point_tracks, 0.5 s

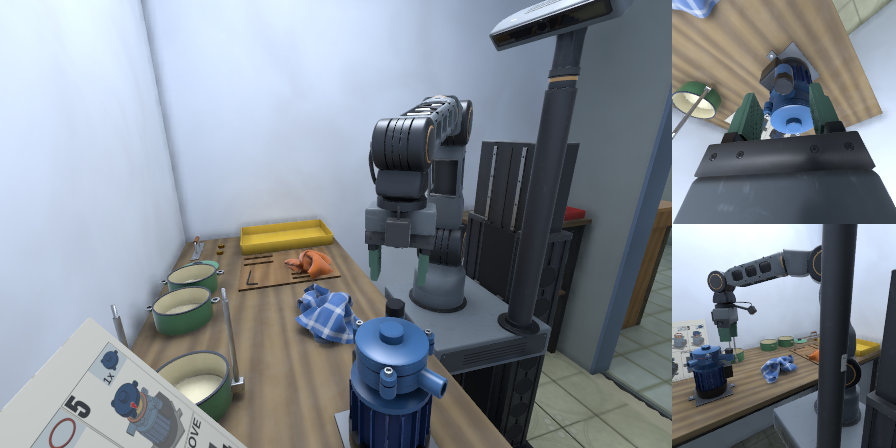R 96 72 461, 2 95 30, 96 7 -28, 58. Base. Camera 445, -2 -95 -30
0: (400.7, 193.2, 0.426)
1: (372.2, 267.4, 0.472)
2: (423.8, 272.9, 0.450)
base: (0.000, 0.000, 0.000)

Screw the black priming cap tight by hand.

0: (404.5, 167.2, 0.427)
1: (364.8, 242.6, 0.480)
2: (440.1, 248.8, 0.448)
